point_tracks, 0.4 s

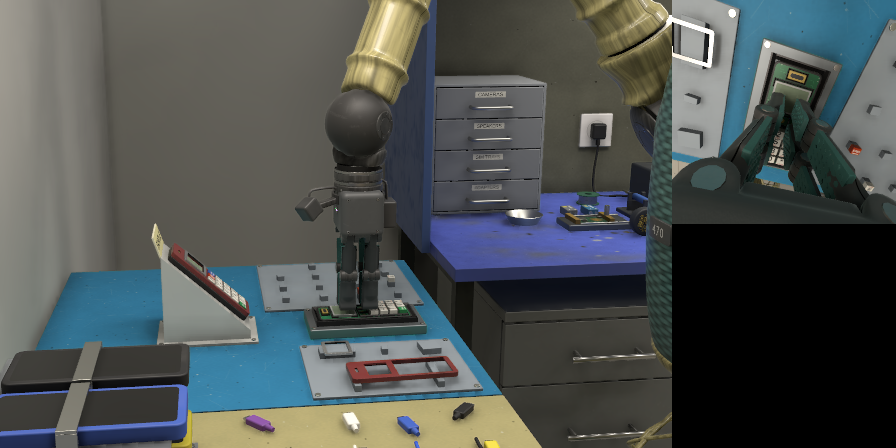R 29 94 1249, 0 97 24, -14 -24 96, 11. Camera 440, 0 -97 -25
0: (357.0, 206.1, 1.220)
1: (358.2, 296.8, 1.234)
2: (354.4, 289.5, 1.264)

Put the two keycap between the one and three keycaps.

0: (357.4, 206.3, 1.219)
1: (358.7, 297.4, 1.231)
2: (354.2, 288.8, 1.266)
